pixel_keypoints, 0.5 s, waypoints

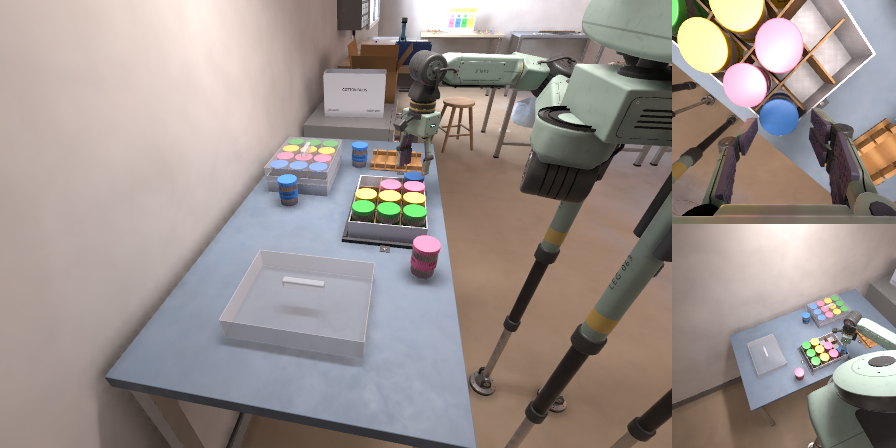R 218 -165 906, 1 81 58, -57 -47 67, 66. Base. Camera 506, -1 -82 -58

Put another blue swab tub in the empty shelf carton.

R542317637 B500500500
